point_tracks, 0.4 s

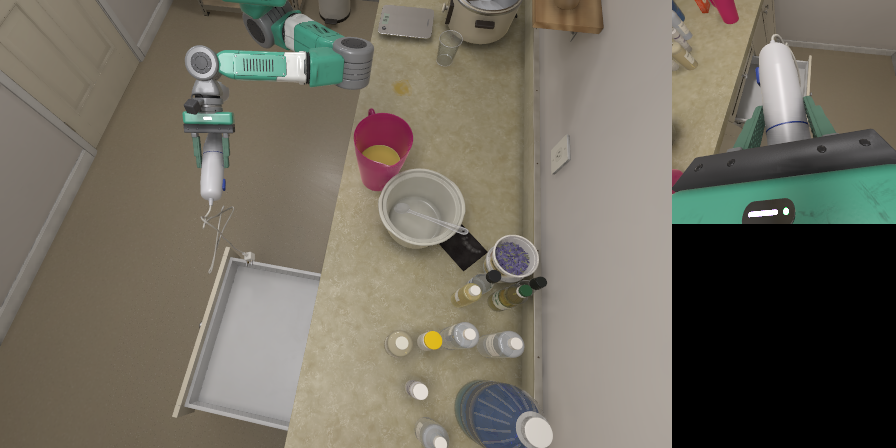R -305 -152 879, -3 95 32, -99 2 -16, 53. Base. Camera 2014, -4 -36 -93
0: (207.9, 111.0, 0.841)
1: (227.4, 161.8, 0.884)
2: (196.7, 161.7, 0.873)
base: (0.000, 0.000, 0.000)

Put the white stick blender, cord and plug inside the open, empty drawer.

0: (207.5, 110.9, 0.838)
1: (224.8, 161.8, 0.881)
2: (198.3, 161.8, 0.871)
base: (-0.001, -0.075, 0.000)
